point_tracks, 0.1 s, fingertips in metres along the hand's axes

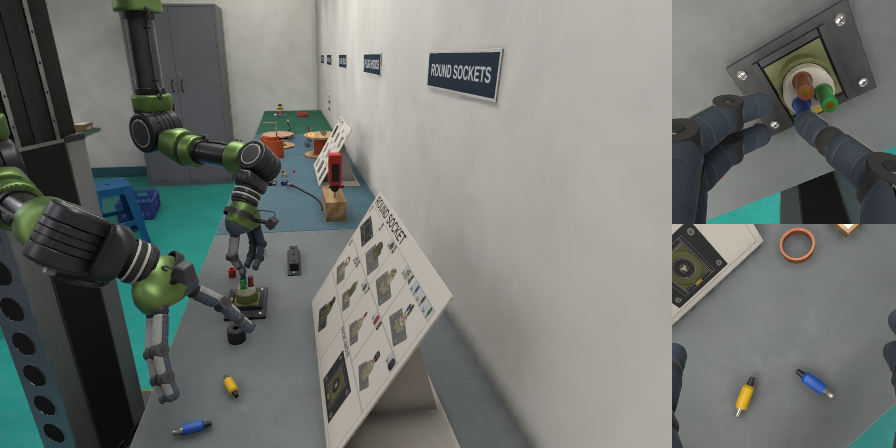R -175 181 586, 51 86 8, -52 38 -77, 126, tips 0 -75 146, 12 74 147, -12 74 147. L -202 94 955, 0 93 36, -46 31 -83, 14, tips 0 16 146, 12 -16 147, -12 -15 147. Base. Camera 531, 0 -93 -37
0: (161.8, 280.1, 0.577)
1: (244.7, 323.5, 0.642)
2: (165.2, 388.8, 0.530)
3 thumb: (0.000, -0.075, 0.146)
4 index: (0.012, 0.074, 0.147)
5 middle: (-0.012, 0.074, 0.147)
10: (241.9, 214.5, 0.912)
11: (241.0, 267.4, 0.941)
12: (250.7, 261.4, 0.969)
13 thumb: (0.000, 0.016, 0.146)
14 index: (0.012, -0.016, 0.147)
15 middle: (-0.012, -0.015, 0.147)
base: (0.000, 0.000, 0.000)

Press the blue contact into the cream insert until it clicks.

0: (162.6, 280.0, 0.576)
1: (245.3, 323.4, 0.642)
2: (166.1, 388.8, 0.530)
10: (241.6, 212.6, 0.910)
11: (240.3, 266.0, 0.938)
12: (251.6, 258.8, 0.971)
13 thumb: (0.000, 0.022, 0.149)
14 index: (0.012, -0.015, 0.147)
15 middle: (-0.012, -0.015, 0.146)
